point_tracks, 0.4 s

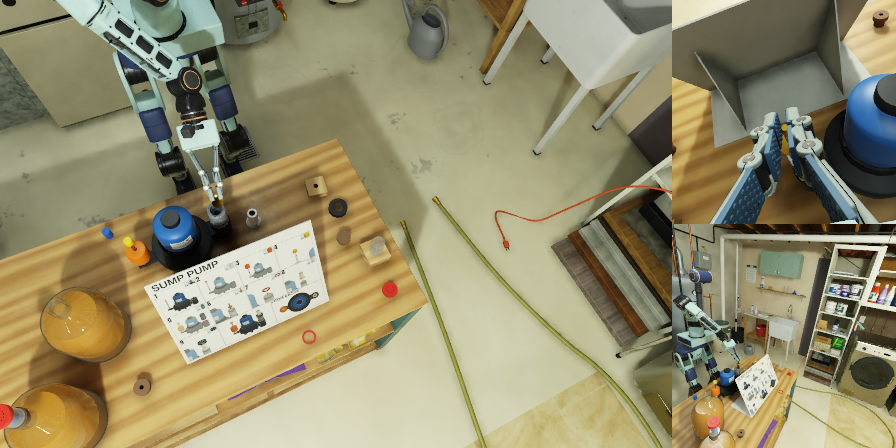R -314 -82 1278, 20 94 26, -95 26 -19, 8. Base. Camera 1388, 8 -40 -91
0: (201.2, 145.7, 1.247)
1: (219.1, 190.0, 1.281)
2: (208.5, 192.6, 1.275)
base: (0.000, 0.000, 0.000)

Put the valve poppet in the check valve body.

0: (198.3, 150.3, 1.260)
1: (214.6, 194.3, 1.294)
2: (207.0, 196.2, 1.290)
